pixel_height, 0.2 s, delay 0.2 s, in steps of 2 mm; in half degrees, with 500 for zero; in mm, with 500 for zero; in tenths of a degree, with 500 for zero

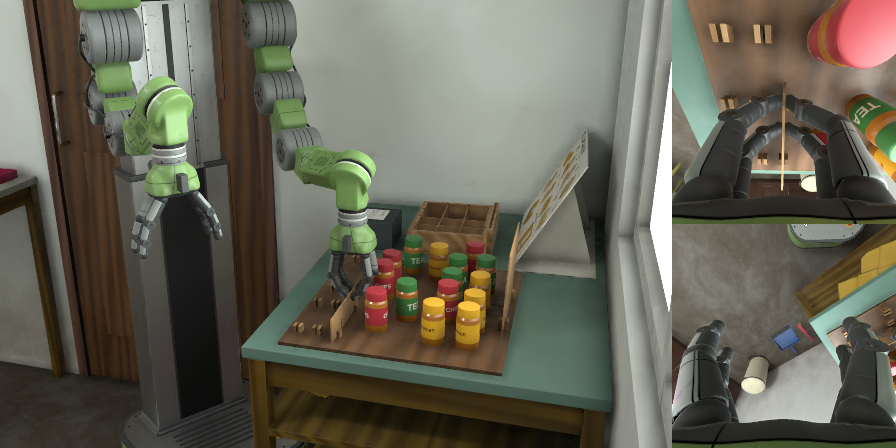R -302 481 1287, 0 100 0, 80 0 60, 126, tips 18 -74 147, 18 74 147, -18 74 147, -18 -74 147. L 23 648 1413, 0 100 0, 95 1 -31, 0, tips 19 6 145, 18 -7 145, -18 -6 146, -18 6 146. Base. Camera 1502, -1 33 94, 100 2 0

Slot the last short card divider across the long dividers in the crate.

R177238511 L354260459500496500500t500480487i500530481m500531480r500470480 B500500500
